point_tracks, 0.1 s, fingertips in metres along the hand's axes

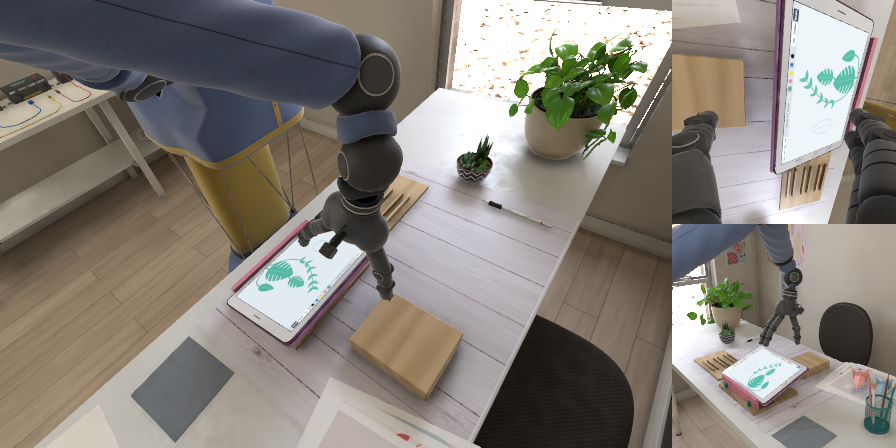R 19 68 653, -9 56 83, -78 -56 29, 152, tips 0 -92 176, 15 90 178, -15 90 178. Base. Camera 698, -12 -68 -72
0: (353.7, 224.1, 0.554)
1: (383.4, 288.7, 0.628)
2: (309.7, 233.7, 0.678)
3 thumb: (0.000, -0.092, 0.176)
4 index: (0.015, 0.090, 0.178)
5 middle: (-0.015, 0.090, 0.178)
base: (0.000, 0.000, 0.000)

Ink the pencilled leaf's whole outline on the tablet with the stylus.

0: (359.7, 221.0, 0.558)
1: (386.1, 283.8, 0.634)
2: (317.1, 232.4, 0.681)
3 thumb: (0.000, -0.082, 0.177)
4 index: (0.015, 0.080, 0.178)
5 middle: (-0.015, 0.080, 0.178)
